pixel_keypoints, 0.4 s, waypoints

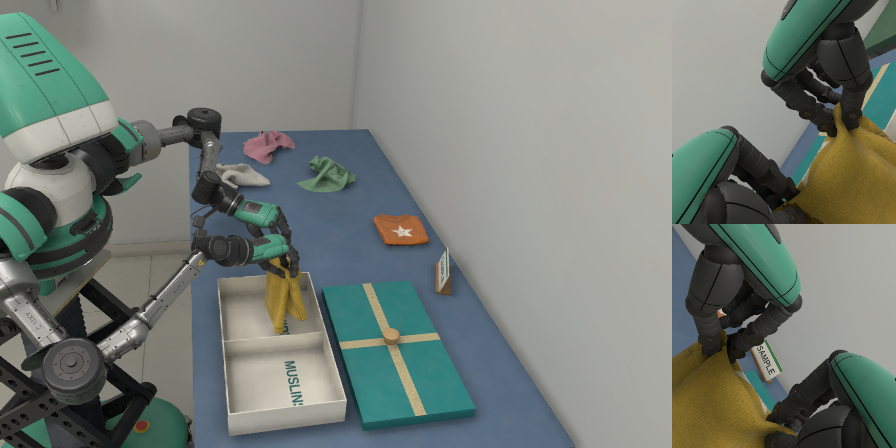R -116 105 1353, 39 68 62, 66 -67 33, 1, tips 16 38 125, 22 53 127, 4 54 125, -13 48 121, -28 49 109. L -137 58 1429, 41 76 50, -86 15 49, 2, tips 16 -37 124, 22 -54 127, 3 -54 126, -12 -43 119, -27 -49 109. Base. Camera 990, 7 -85 -52

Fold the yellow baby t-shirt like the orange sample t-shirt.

R434516504456570504461564502t505542476i497472486m501488494r500500500 L427478503450535502454534504t505459476i497528486m502512494r500501499l500499500 B500500500
